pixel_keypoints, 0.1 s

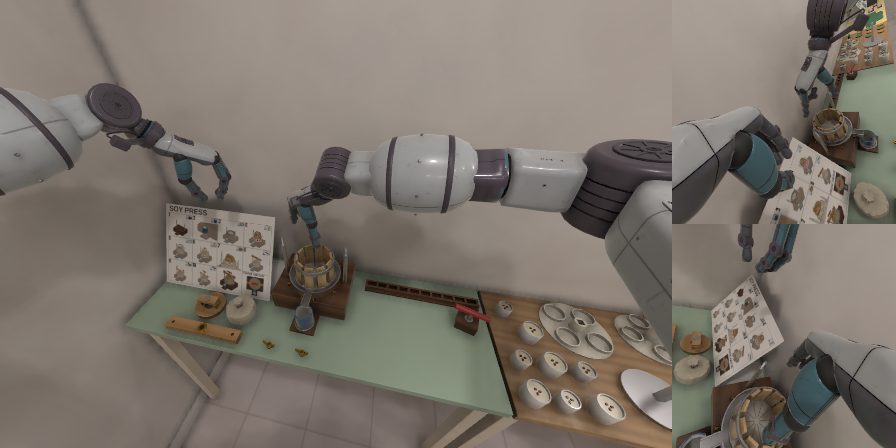R -92 17 704, -3 79 61, -59 -51 63, 73, tips 22 -4 154, 22 123 155, 8 54 93. L -341 -84 656, 0 78 62, -84 34 -42, 20, tips 22 -38 153, 33 -78 154, 9 -78 155. Base. Head 6 38. Camera 746, 0 -79 -62

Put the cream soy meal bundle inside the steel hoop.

R454462500466525505451505492t500509499i500491500m500500500 L359390501365457498384450504t500500500i500499500 B500500500
